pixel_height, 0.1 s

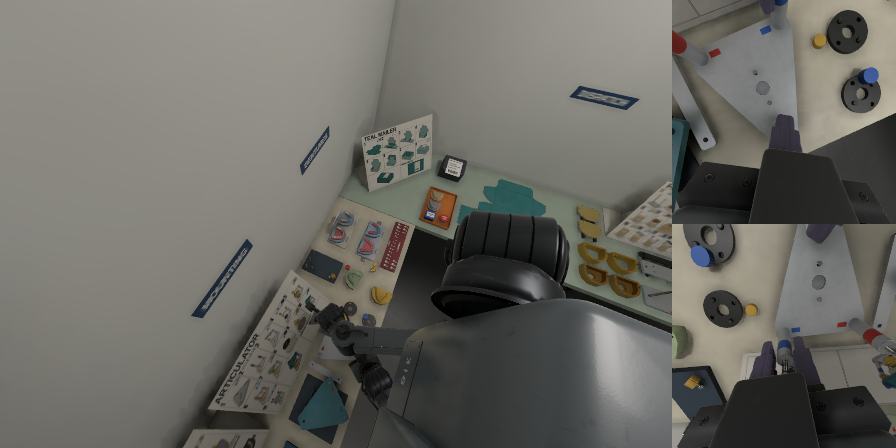R -15 942 74, 0 100 0, -35 0 -94, 25. L 78 976 -25, -21 91 35, 86 0 52, 0. Base. Camera 1019, 0 88 48, 100 0 0

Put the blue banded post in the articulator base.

R331323076500500501502 L356352039500500500501 B500500500
